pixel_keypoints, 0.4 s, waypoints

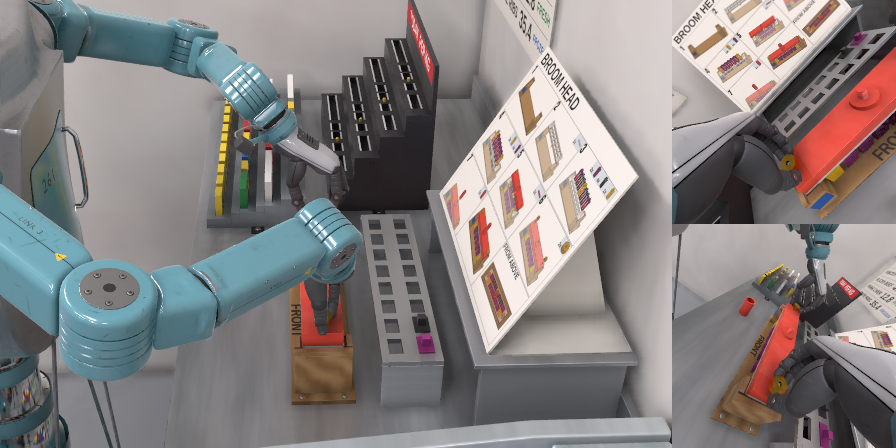R -16 126 1280, -1 86 52, 14 -51 85, 23, tips 14 28 125, 24 67 125, 7 65 125. L -34 -26 1524, -2 86 52, -100 -3 0, 24, tips 15 -27 124, 24 -66 126, 6 -67 126. Base. Camera 899, 2 -85 -52

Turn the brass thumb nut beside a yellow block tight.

R488524500494646504480623497t500500500i500499500m500499500 L479377500469480493488469507t500500500i500500500m500500499 B500500500
